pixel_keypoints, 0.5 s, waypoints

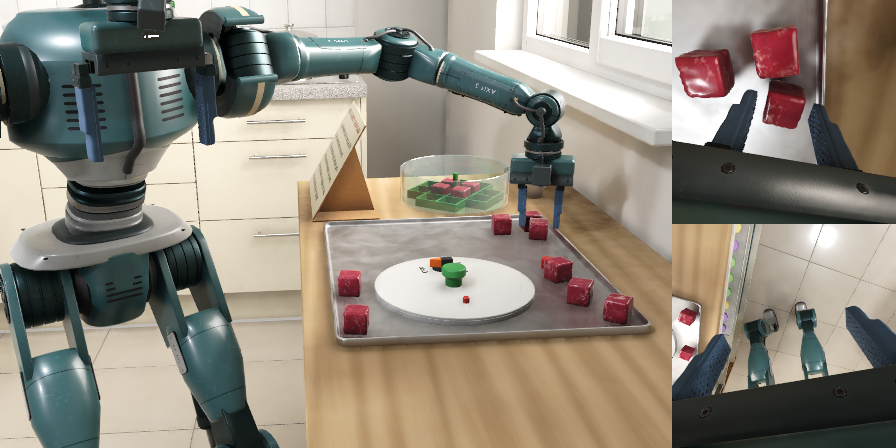R -189 -86 803, 2 95 31, -83 19 -52, 110. L 378 -7 1446, 2 95 31, 96 6 -27, 50. Base. Camera 492, -2 -95 -31

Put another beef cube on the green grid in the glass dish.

L704399500714493502688491498 B500500500
